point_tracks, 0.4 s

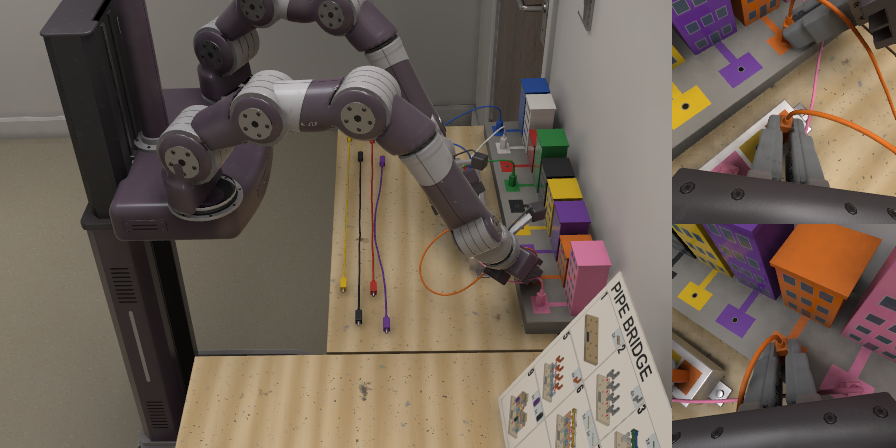R 344 85 1508, 55 32 77, 63 45 -63, 11. L 265 26 1590, 44 90 4, -78 41 -47, 11. Base. Camera 1049, -5 -79 -61
0: (502.0, 251.0, 1.415)
1: (522.4, 266.6, 1.518)
2: (535.9, 275.0, 1.498)
10: (448.6, 179.5, 1.585)
11: (470.9, 240.6, 1.582)
12: (482.5, 233.7, 1.597)
base: (0.000, 0.000, 0.000)

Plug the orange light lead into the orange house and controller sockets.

0: (501.3, 252.6, 1.418)
1: (524.3, 269.8, 1.516)
2: (533.0, 275.3, 1.503)
10: (448.2, 181.4, 1.587)
11: (472.5, 241.2, 1.588)
12: (480.0, 236.7, 1.597)
